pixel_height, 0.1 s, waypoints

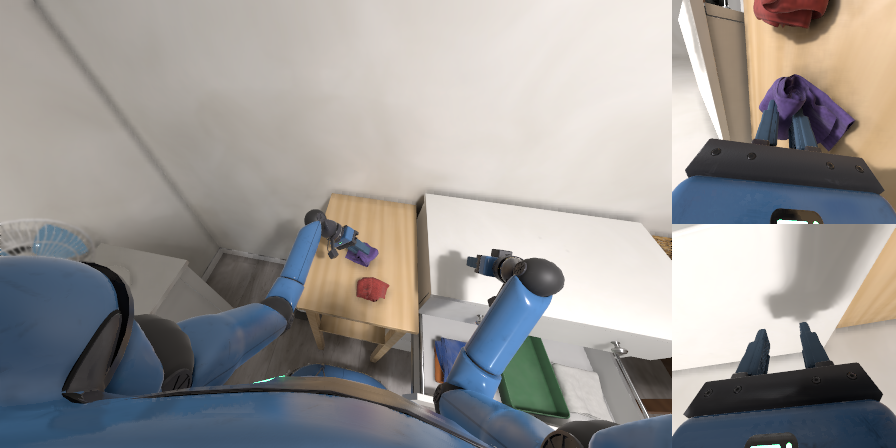R 430 598 323, 12 81 57, -98 0 21, 44. L 103 717 438, 77 62 -16, -59 78 21, 19. Base. Head 11 52. Camera 1054, 0 78 62, 100 0 0

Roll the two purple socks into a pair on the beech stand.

R479262457500500501500 L363250342505499518522 B501501500 E502500
